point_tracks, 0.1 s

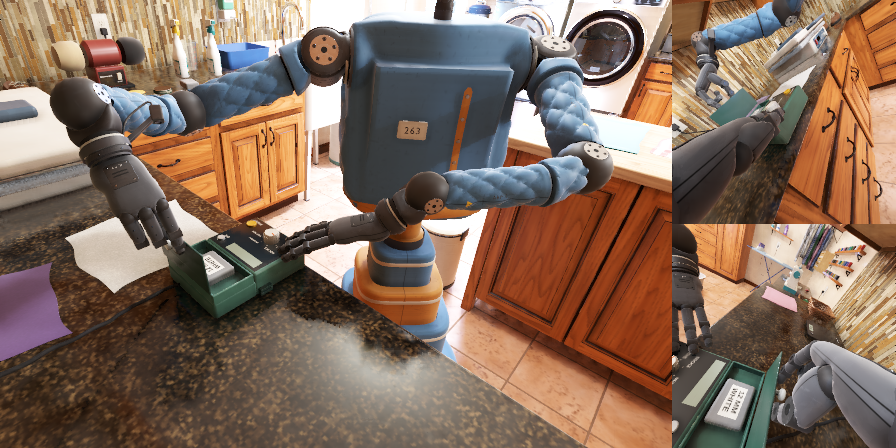R -257 26 596, 11 78 61, 58 45 -68, 14, tips 16 25 123, 25 69 125, 6 43 73, -13 40 65. L 1 78 744, -25 82 51, 97 21 14, 29, tips 58 -103 74, 33 -143 96, 6 -154 101, -22 -144 97. Camera 479, 4 -84 -53
0: (133.1, 171.9, 0.523)
1: (163.2, 234.7, 0.607)
2: (169.7, 245.5, 0.584)
3: (0.016, 0.025, 0.123)
4: (0.025, 0.069, 0.125)
5: (0.006, 0.043, 0.073)
6: (-0.013, 0.040, 0.065)
10: (352.7, 211.0, 0.683)
11: (347.7, 266.3, 0.747)
12: (322.8, 261.3, 0.740)
13: (0.058, -0.103, 0.074)
14: (0.033, -0.143, 0.096)
15: (0.006, -0.154, 0.101)
16: (-0.022, -0.144, 0.097)

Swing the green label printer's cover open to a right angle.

0: (132.7, 172.6, 0.522)
1: (162.8, 235.3, 0.607)
2: (169.4, 246.1, 0.584)
3: (0.017, 0.025, 0.123)
4: (0.026, 0.068, 0.125)
5: (0.006, 0.044, 0.074)
6: (-0.013, 0.040, 0.066)
10: (351.4, 214.3, 0.686)
11: (345.3, 268.2, 0.750)
12: (328.2, 265.5, 0.746)
14: (0.033, -0.141, 0.099)
15: (0.006, -0.140, 0.114)
16: (-0.021, -0.144, 0.097)
